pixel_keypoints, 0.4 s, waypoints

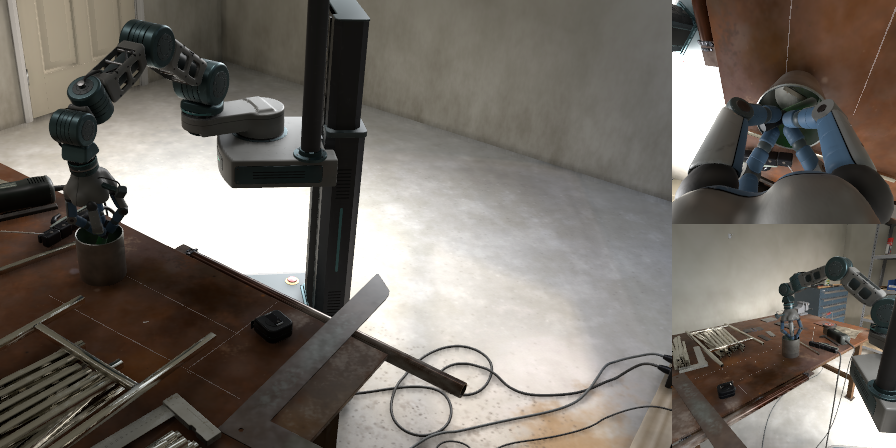R -524 10 1667, 2 78 62, -97 17 -19, 11, tips 0 -18 155, 11 0 151, 0 12 152, -22 0 156. Camera 1002, 7 -86 -50

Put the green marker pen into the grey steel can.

R254443501279504502253511499t500489502i518500506m500516506r494500501
